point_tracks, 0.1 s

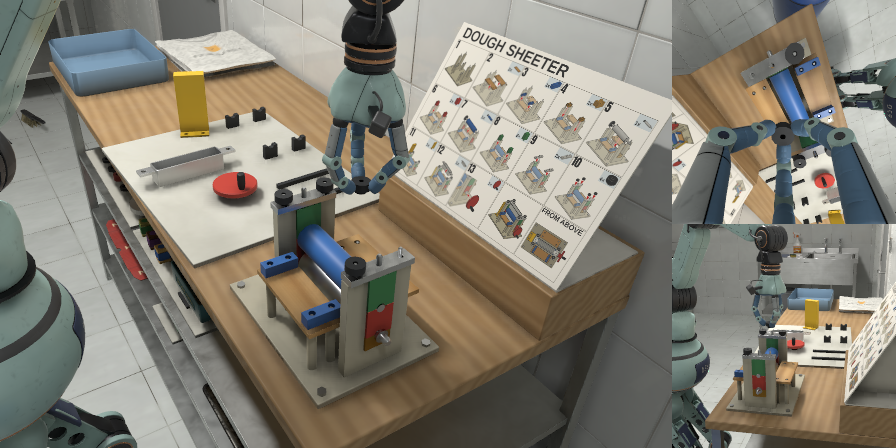R 32 -58 789, -5 84 53, -92 -25 31, 21, tips 0 -19 146, 16 9 146, -16 9 146. Base. Camera 660, 2 -83 -56
0: (366.4, 89.9, 0.725)
1: (374.3, 182.2, 0.783)
2: (345.1, 175.1, 0.796)
3: (0.000, -0.019, 0.146)
4: (0.016, 0.009, 0.146)
5: (-0.016, 0.009, 0.146)
base: (0.000, 0.000, 0.000)

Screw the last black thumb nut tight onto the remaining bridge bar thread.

0: (399.8, 107.0, 0.698)
1: (400.4, 200.0, 0.758)
2: (380.9, 194.8, 0.767)
3: (0.000, -0.012, 0.143)
4: (0.007, 0.003, 0.142)
5: (-0.005, 0.002, 0.141)
